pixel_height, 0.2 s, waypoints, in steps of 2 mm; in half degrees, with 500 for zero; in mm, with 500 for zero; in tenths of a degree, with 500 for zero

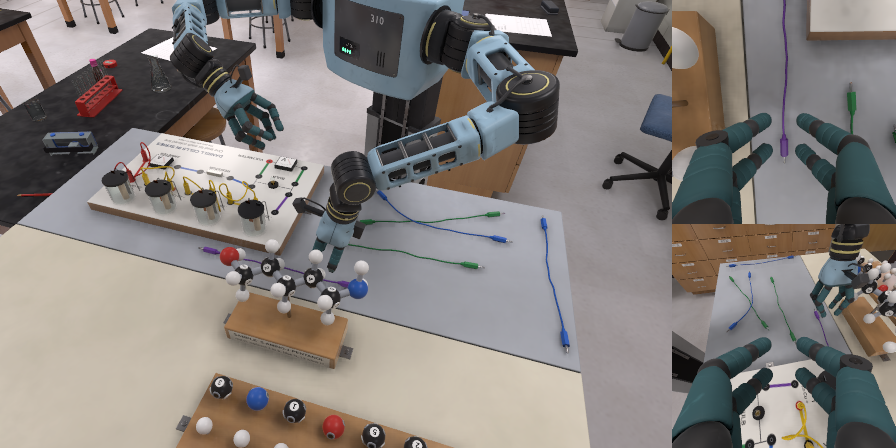R -138 503 781, 70 61 -36, -46 0 -89, 24, tips 19 -20 131, 19 20 131, -19 20 131, -19 -20 131. L -7 650 562, -19 98 7, 31 -1 95, 24, tips 19 20 131, 19 -20 131, -19 -20 132, -19 20 131. Base. Camera 1585, 1 70 71, 100 -2 0

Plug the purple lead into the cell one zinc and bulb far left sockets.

R268134541m500500500r500500500 L327265452499500501500i500500500m500500500r500500500 B500500500
